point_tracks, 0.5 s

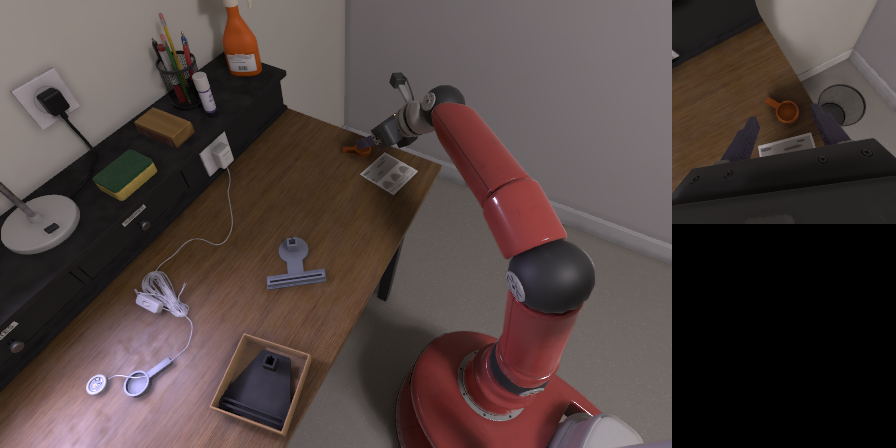R 88 -209 873, -49 2 87, 71 -58 41, 73. Camera 662, -1 -58 -81
0: (405.5, 121.1, 0.768)
1: (359.0, 144.1, 0.854)
2: (385.2, 125.4, 0.892)

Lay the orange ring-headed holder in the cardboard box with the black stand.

0: (394.6, 131.4, 0.811)
1: (353.3, 150.7, 0.901)
2: (375.6, 135.2, 0.933)
